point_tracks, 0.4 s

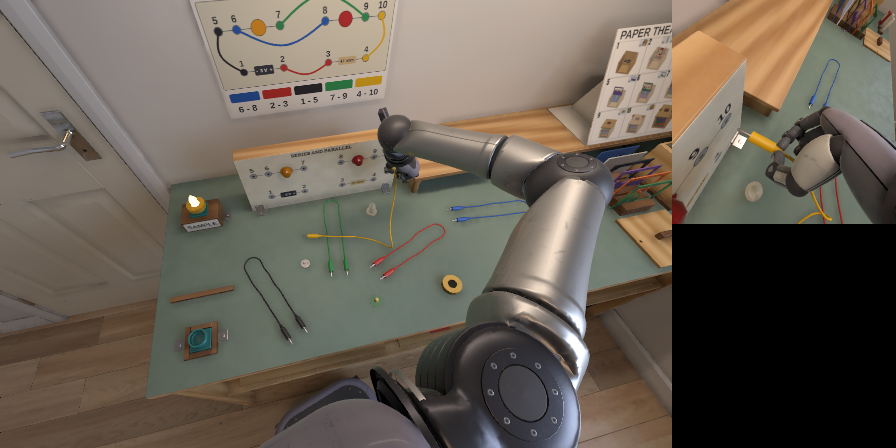R 151 -130 758, -33 26 91, 94 13 30, 0, tips 15 30 91, 16 44 92, 6 37 55, -9 35 49. Base. Head -28 56. Camera 687, 0 -56 -83
0: (419.8, 151.1, 0.649)
1: (389.2, 172.6, 0.755)
2: (395.9, 174.0, 0.761)
3: (0.015, 0.030, 0.091)
4: (0.016, 0.044, 0.092)
5: (0.006, 0.037, 0.055)
6: (-0.009, 0.035, 0.049)
base: (0.000, 0.000, 0.000)
head: (-0.494, 0.976)

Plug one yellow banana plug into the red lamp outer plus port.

0: (419.9, 148.6, 0.655)
1: (388.5, 168.6, 0.761)
2: (395.0, 169.8, 0.768)
3: (0.016, 0.034, 0.089)
4: (0.017, 0.040, 0.090)
5: (0.006, 0.038, 0.055)
6: (-0.009, 0.035, 0.050)
